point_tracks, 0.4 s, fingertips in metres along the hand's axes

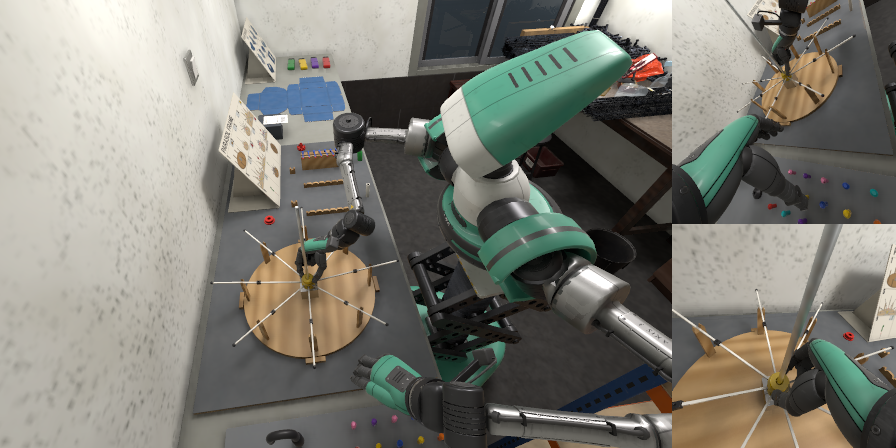R -76 144 869, -18 90 40, -88 -32 34, 13, tips 14 27 124, 15 66 125, 7 45 62, -10 42 56, -22 42 51. L 104 312 596, 2 69 72, 68 52 -52, 96, tips 15 12 123, 21 -106 124, 4 -106 125, -12 -107 122, -28 -104 102. Base. Camera 826, -2 -69 -73
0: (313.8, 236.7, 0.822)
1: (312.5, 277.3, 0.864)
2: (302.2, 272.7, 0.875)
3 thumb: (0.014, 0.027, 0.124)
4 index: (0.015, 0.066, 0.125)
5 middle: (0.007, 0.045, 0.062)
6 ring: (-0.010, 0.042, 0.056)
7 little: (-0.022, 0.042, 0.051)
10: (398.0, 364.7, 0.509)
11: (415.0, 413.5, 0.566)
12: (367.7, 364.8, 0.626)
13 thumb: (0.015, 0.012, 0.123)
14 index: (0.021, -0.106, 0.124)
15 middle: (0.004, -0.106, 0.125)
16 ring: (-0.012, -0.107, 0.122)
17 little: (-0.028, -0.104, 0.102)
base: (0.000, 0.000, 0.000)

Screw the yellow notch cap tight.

0: (319.2, 240.4, 0.812)
1: (311.3, 279.1, 0.861)
2: (304.1, 272.1, 0.877)
3 thumb: (0.013, 0.026, 0.124)
4 index: (0.015, 0.066, 0.124)
6 ring: (-0.010, 0.041, 0.056)
10: (397.7, 365.0, 0.509)
11: (414.8, 413.7, 0.566)
12: (367.5, 364.9, 0.626)
